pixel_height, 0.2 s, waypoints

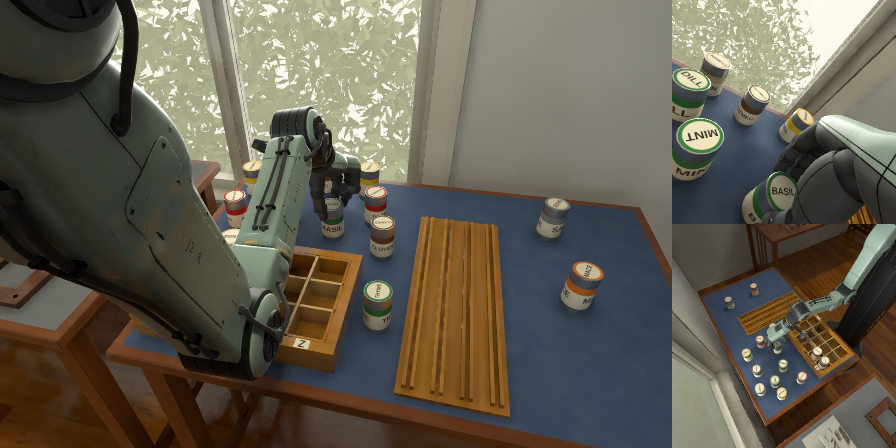R -24 535 756, 0 100 0, 52 0 85, 43, tips 19 23 149, 31 85 150, 8 86 150, -14 48 80. Base. Camera 622, -2 61 79, 100 3 0

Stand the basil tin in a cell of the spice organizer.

R331204086500500500485t501507499i499498499m500498499r500500498 B500500500
